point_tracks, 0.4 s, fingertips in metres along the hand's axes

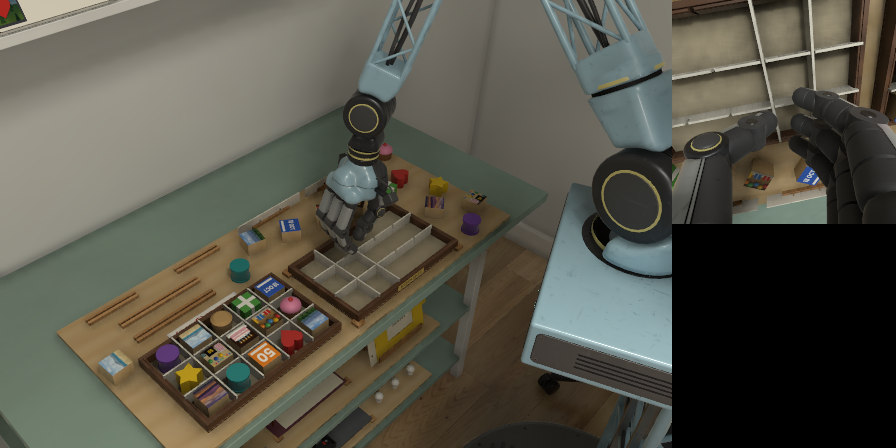R 31 20 1409, -10 81 58, -83 25 -50, 14, tips 0 -19 176, 30 17 178, 0 18 178, -30 17 178. Base. Camera 987, 2 -78 -63
0: (358.0, 182.4, 1.339)
1: (357.4, 230.5, 1.417)
2: (343.7, 234.9, 1.400)
3 thumb: (0.000, -0.019, 0.176)
4 index: (0.030, 0.017, 0.178)
5 middle: (0.000, 0.018, 0.178)
6 ring: (-0.030, 0.017, 0.178)
base: (0.000, 0.000, 0.000)

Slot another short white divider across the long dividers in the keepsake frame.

0: (315.6, 163.0, 1.372)
1: (317.5, 211.9, 1.447)
2: (301.4, 210.7, 1.444)
5 middle: (0.000, 0.017, 0.178)
6 ring: (-0.030, 0.018, 0.178)
